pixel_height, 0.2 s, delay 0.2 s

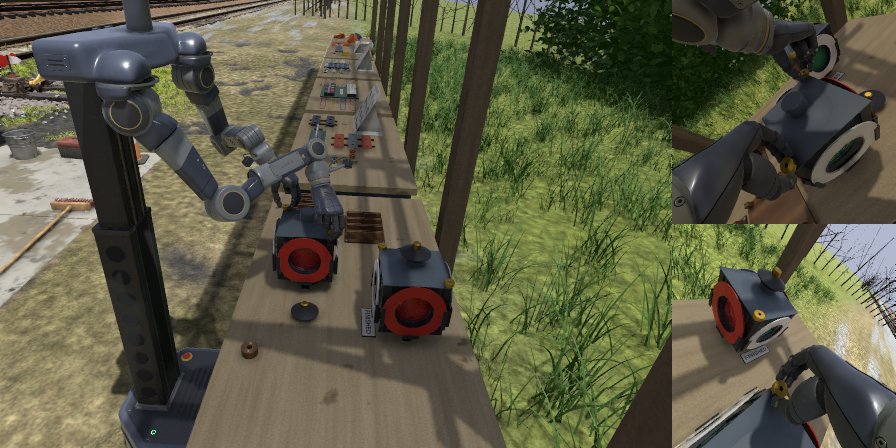R 16 628 1084, 0 100 1, 43 0 -90, 19, tips 15 30 124, 23 65 126, 6 63 125, -10 43 56, -22 42 51. L -135 626 1245, 0 100 0, -98 0 19, 21, tips 15 -29 125, 24 -65 126, 7 -64 126, -10 -40 66, -21 -39 60. Base. Camera 841, 2 48 87, 100 -5 0

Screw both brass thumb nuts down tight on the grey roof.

R331230213500499500509t501496500i500504500m501505500r500500500l500500500 L285204214500500500483t502482494i498510497m499510496r500500497l500500497 B500500500
